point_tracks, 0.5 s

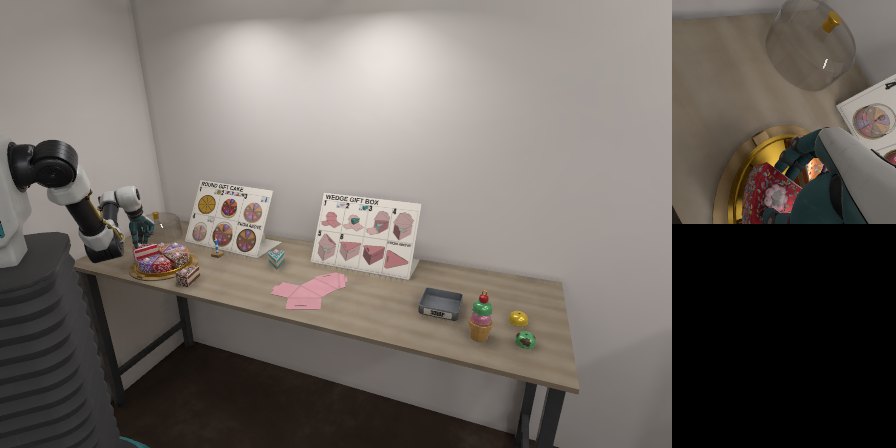R -797 82 1694, 1 100 8, -2 -8 100, 36, tips 15 21 124, 24 73 126, 6 72 125, -10 43 56, -22 42 51. Base. Camera 789, -1 -93 -36
0: (136.9, 213.8, 1.685)
1: (135.3, 244.2, 1.666)
2: (141.4, 242.4, 1.722)
3: (0.015, 0.021, 0.124)
4: (0.024, 0.073, 0.126)
5: (0.006, 0.072, 0.125)
6: (-0.010, 0.043, 0.056)
7: (-0.022, 0.042, 0.051)
base: (0.000, 0.000, 0.000)

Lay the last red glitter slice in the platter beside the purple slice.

0: (139.4, 223.8, 1.699)
1: (138.6, 253.8, 1.690)
2: (143.1, 252.2, 1.731)
3: (0.017, 0.041, 0.119)
4: (0.023, 0.062, 0.123)
5: (0.006, 0.063, 0.122)
6: (-0.011, 0.042, 0.057)
